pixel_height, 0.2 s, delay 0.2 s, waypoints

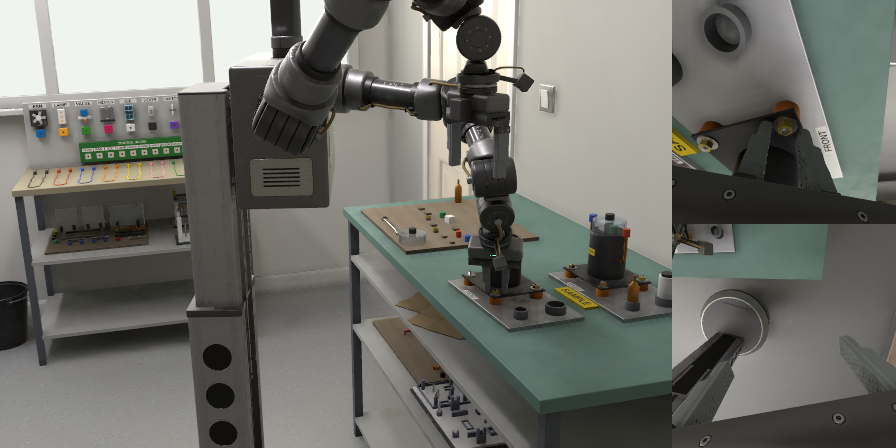R 229 274 1290, 0 100 0, 47 0 -88, 110. L 334 617 1609, 10 94 33, -95 -1 30, 26. Base. Camera 666, -1 28 96, 100 3 0

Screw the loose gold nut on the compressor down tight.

R475163392500501500500 L495285049500471499476 B500500500
